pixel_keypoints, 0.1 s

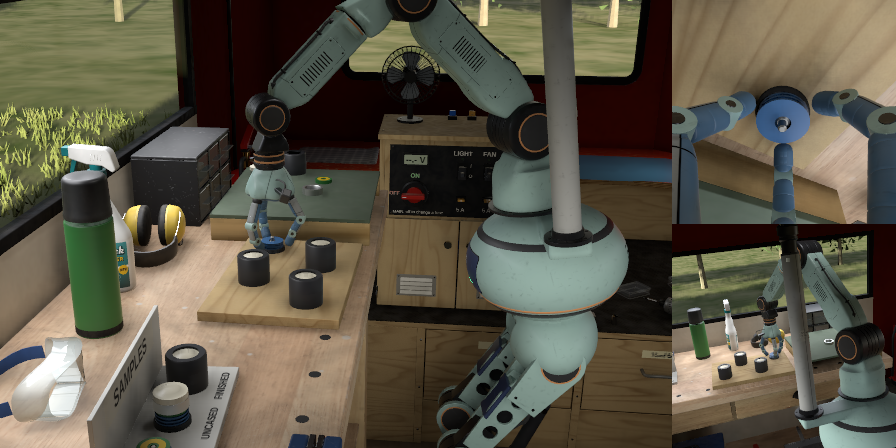R -128 29 1626, 0 94 34, -99 -3 11, 52, tips 0 -34 146, 30 17 146, -30 16 146. Base. Camera 609, 0 -94 -33

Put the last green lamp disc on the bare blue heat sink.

R433416496451504497420502496t500504499i495497499m505497499 B500500500
